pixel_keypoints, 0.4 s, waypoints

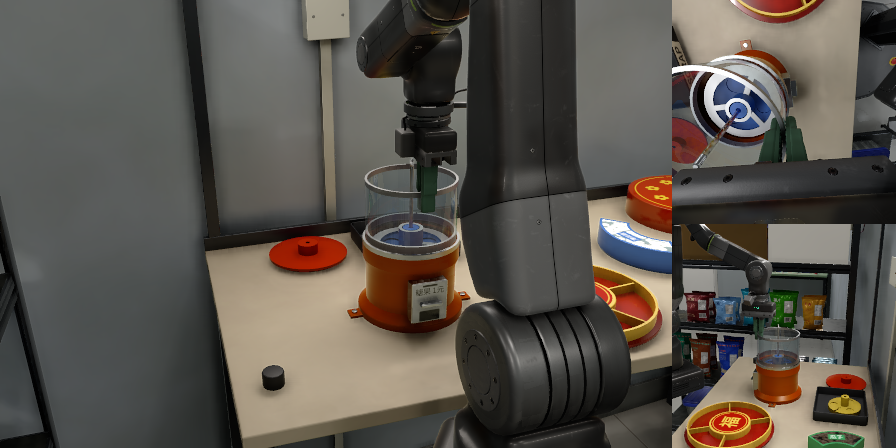R 135 -32 983, 3 92 38, 21 36 -91, 4. Camera 1364, -3 -92 -38

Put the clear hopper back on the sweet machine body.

R590358502587472501591478505
